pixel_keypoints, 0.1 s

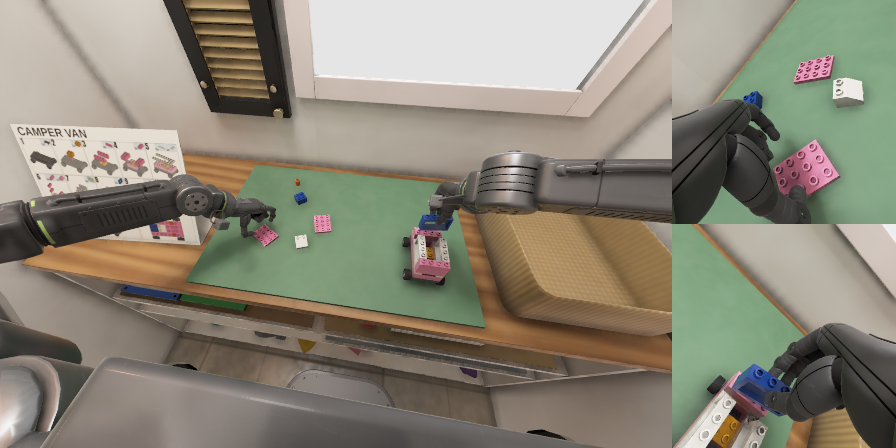R 225 -17 493, 0 62 78, 11 -78 62, 10, tips 13 27 104, 21 49 106, 5 51 105, -8 35 47, -18 35 43. L -204 11 619, 11 69 72, -67 58 -46, 34, tips 13 -7 93, 13 -71 94, 5 -37 62, -8 -34 56, -18 -33 50. Base. Head 8 51. Camera 539, 0 -62 -78

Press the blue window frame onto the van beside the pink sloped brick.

R620434544599501542598490528t505518494i496488495m499492497r500501500l500500500 L409454500t500500499i500500500m500500500r500500499l499500499 B500500500 E499500
